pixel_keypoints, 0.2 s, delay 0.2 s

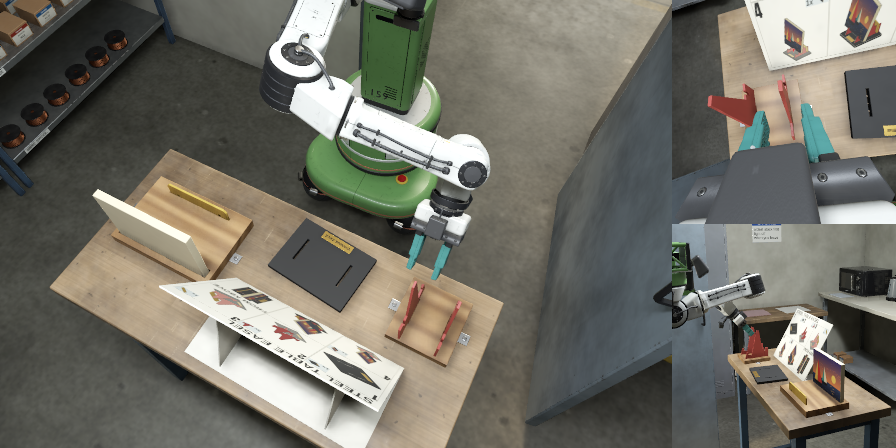R 171 83 1011, -25 89 38, -88 -38 30, 40. Base. Camera 1090, -1 -50 -87

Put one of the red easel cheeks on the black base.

R595525526586612527566597522 B500500500
